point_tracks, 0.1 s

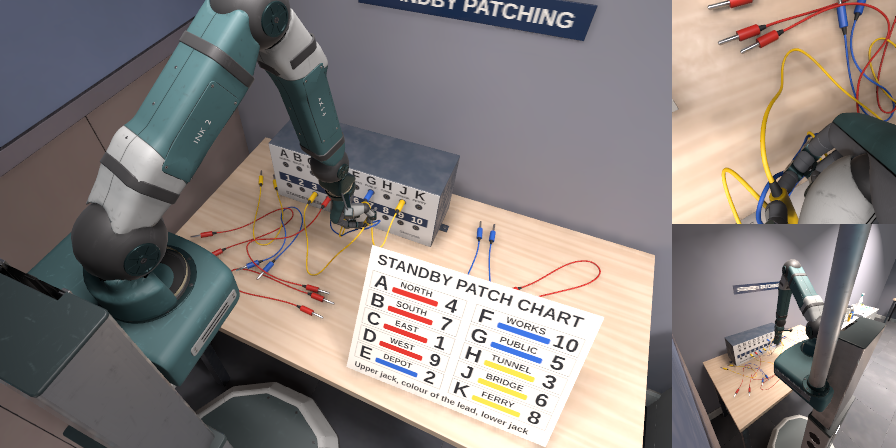R 77 -2 1055, 78 32 54, -62 32 71, 3, tips 17 32 108, 18 56 110, 7 45 63. Base. Camera 963, -5 -65 -76
0: (327.4, 204.6, 0.991)
1: (370.8, 220.6, 1.047)
2: (364.1, 223.7, 1.064)
3: (0.017, 0.032, 0.108)
4: (0.018, 0.056, 0.110)
5: (0.007, 0.045, 0.063)
base: (0.000, 0.000, 0.000)

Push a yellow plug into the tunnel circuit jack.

0: (327.5, 204.5, 0.991)
1: (370.3, 220.8, 1.048)
2: (364.6, 223.4, 1.062)
3: (0.018, 0.044, 0.103)
4: (0.021, 0.044, 0.103)
